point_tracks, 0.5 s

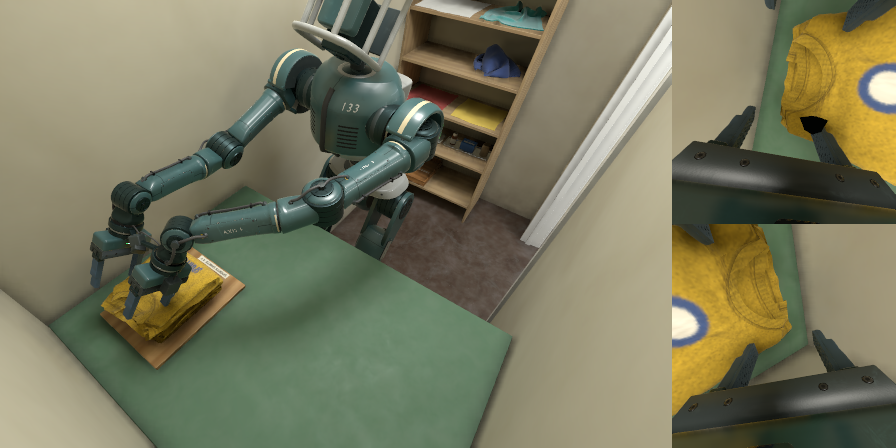R -528 126 826, -37 88 30, -46 11 -88, 77. L -423 184 776, -50 79 36, 46 -11 88, 77. Base. Camera 1633, 3 -68 -73
0: (123.5, 232.0, 0.790)
1: (133.9, 271.2, 0.869)
2: (92.4, 281.1, 0.783)
10: (164.4, 265.5, 0.733)
11: (166.2, 298.5, 0.819)
12: (125.5, 312.4, 0.733)
base: (0.000, 0.000, 0.000)

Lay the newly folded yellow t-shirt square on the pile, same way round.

0: (119.6, 228.4, 0.777)
1: (128.4, 269.6, 0.852)
2: (85.7, 278.1, 0.765)
10: (160.6, 262.3, 0.720)
11: (160.9, 297.5, 0.802)
12: (118.9, 310.1, 0.715)
